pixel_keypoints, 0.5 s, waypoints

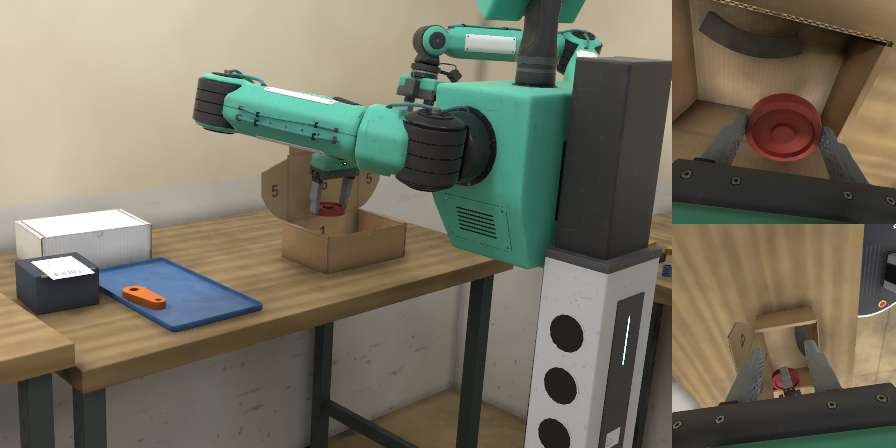R 182 -223 2011, -18 97 14, 66 23 -72, 44. L -15 -42 1923, -15 92 35, -73 13 -67, 77. Base. Camera 571, 5 -97 -25

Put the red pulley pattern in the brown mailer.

R586282500 L518393521496471524524464519 B500500500
